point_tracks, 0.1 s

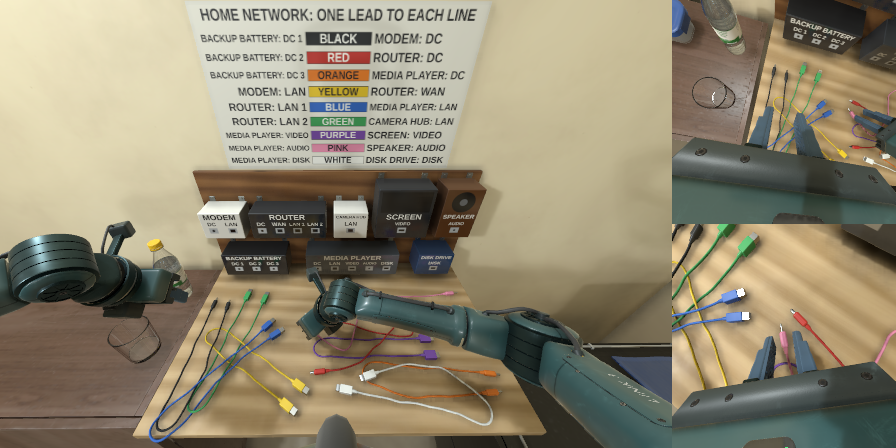R -62 249 600, -36 52 78, 69 -41 59, 25. L -319 141 454, -1 44 90, 100 -1 1, 30. Base. Head 0 34. Camera 588, 0 -83 -56
0: (326.2, 309.8, 0.507)
1: (304.0, 326.4, 0.587)
2: (317.3, 314.9, 0.613)
10: (119.4, 282.9, 0.346)
11: (183.2, 295.8, 0.454)
12: (157.3, 296.1, 0.454)
base: (0.000, 0.000, 0.000)
head: (0.001, 0.598)

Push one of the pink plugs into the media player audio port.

0: (325.6, 310.4, 0.507)
1: (303.6, 326.8, 0.588)
2: (316.9, 315.3, 0.614)
10: (119.2, 282.9, 0.346)
11: (183.1, 295.8, 0.454)
12: (157.2, 296.1, 0.453)
